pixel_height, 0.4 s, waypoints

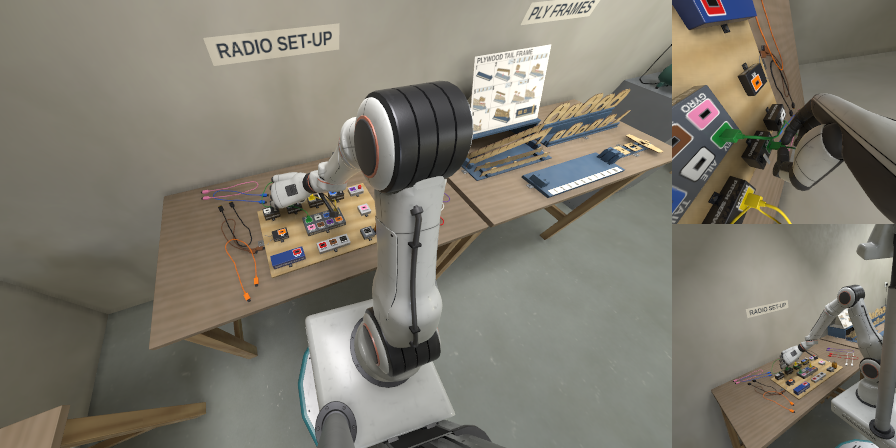R -187 649 589, -23 74 63, -94 0 -35, 0, tips 24 51 155, 26 79 157, 9 61 105, -14 57 94, -30 56 84. Base. Camera 715, 0 81 58, 100 0 0

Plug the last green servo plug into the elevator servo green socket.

R288200054500500500500t504524487i505478486m500500491r500500493l501501493 B500500500
